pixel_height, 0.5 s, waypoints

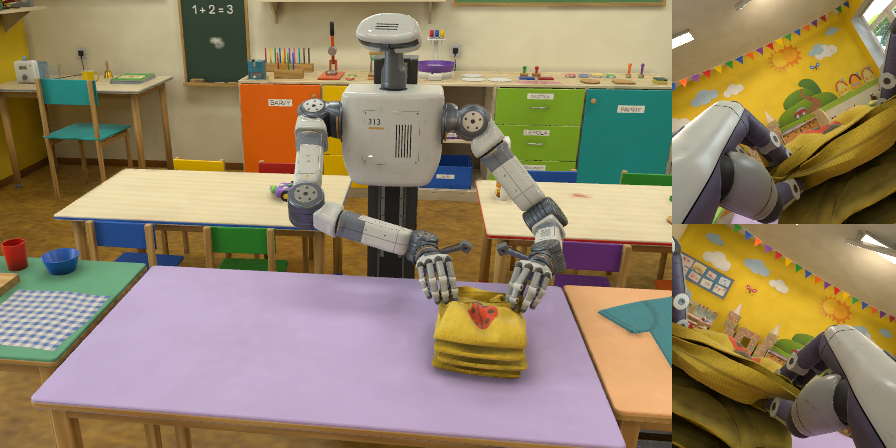R 241 666 1251, 13 57 -81, -6 -81 -58, 3, tips 16 36 124, 24 54 127, 4 54 127, -13 49 123, -28 49 109. L 366 664 1220, -48 57 -66, 22 81 54, 2, tips 17 -31 123, 21 -48 125, 8 -49 126, -13 -47 122, -28 -48 109. Camera 752, 0 37 93, 100 1 0

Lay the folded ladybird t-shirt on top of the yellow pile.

R449293092500500500532t498482500i498519499m500518499r500523499l499525501 L510300092500500500532t498513501i501478501m496476500r500472501l500475500
